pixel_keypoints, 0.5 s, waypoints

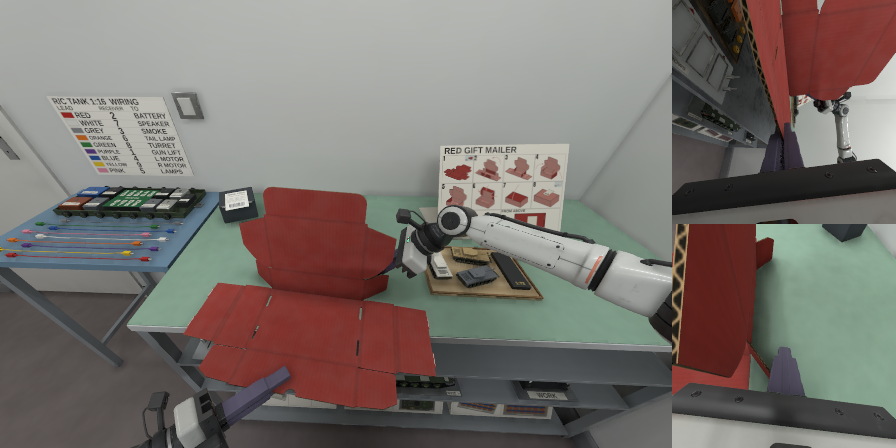R 95 130 639, -57 52 64, 31 -58 75, 0. L -104 299 468, 80 -27 53, 2 -88 -48, 3. Base. Head 2 38. Camera 532, 0 -79 -61

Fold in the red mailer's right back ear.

R590575386550606407551597408 L380737466447703507447716481 B500500500
